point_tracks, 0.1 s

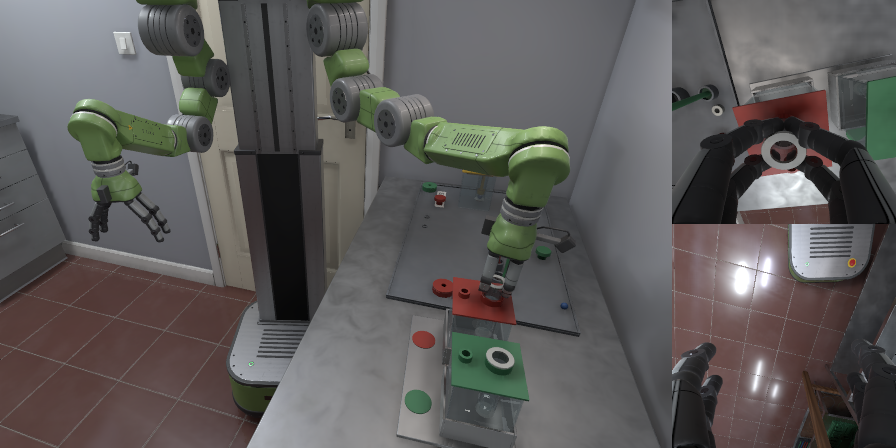R -470 19 912, 1 85 52, 100 1 -4, 126, tips 18 -74 147, 18 74 147, -18 74 147, -18 -74 147. L 293 113 729, -3 84 55, -46 47 -75, 0, tips 19 7 145, 18 -8 144, -18 -11 145, -18 11 145. Base. Camera 1454, -1 -86 -52
0: (114.2, 183.6, 0.850)
1: (98.7, 230.7, 0.915)
2: (161.1, 231.5, 0.909)
3: (0.018, -0.074, 0.147)
4: (0.018, 0.074, 0.147)
5: (-0.018, 0.074, 0.147)
6: (-0.018, -0.074, 0.147)
10: (512.9, 230.6, 0.663)
11: (494.1, 288.1, 0.721)
12: (495.8, 281.6, 0.736)
13: (0.019, 0.007, 0.145)
14: (0.018, -0.008, 0.144)
15: (-0.018, -0.011, 0.145)
16: (-0.018, 0.011, 0.145)
base: (0.000, 0.000, 0.000)

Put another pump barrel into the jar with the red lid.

0: (114.2, 183.5, 0.850)
1: (98.7, 230.5, 0.915)
2: (161.0, 231.4, 0.909)
10: (512.2, 233.9, 0.667)
11: (493.7, 290.9, 0.725)
12: (495.4, 284.5, 0.740)
13: (0.019, 0.002, 0.142)
14: (0.018, -0.001, 0.141)
15: (-0.018, 0.000, 0.140)
16: (-0.018, 0.000, 0.140)
